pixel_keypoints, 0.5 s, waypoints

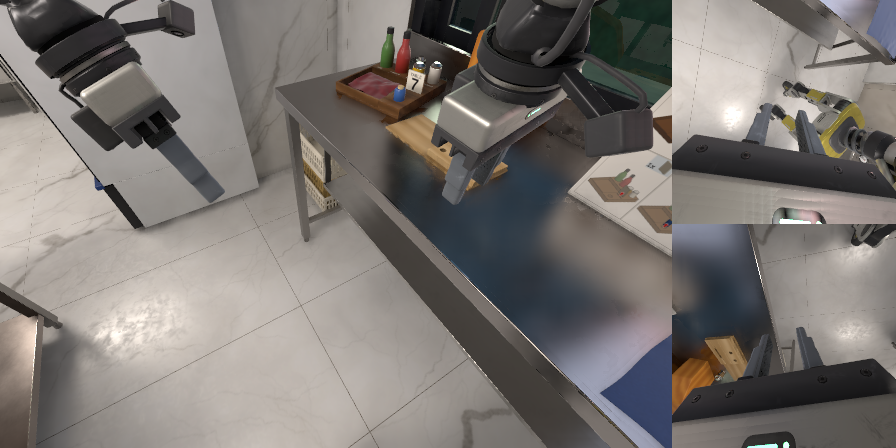R 149 -47 334, 6 54 84, -82 51 -26, 35. L -145 -45 330, 42 67 61, 53 36 -76, 34. Base. Head 0 49. Camera 472, 0 -66 -75

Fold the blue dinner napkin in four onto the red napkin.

R678287500 L278282500 B523497361 E501500
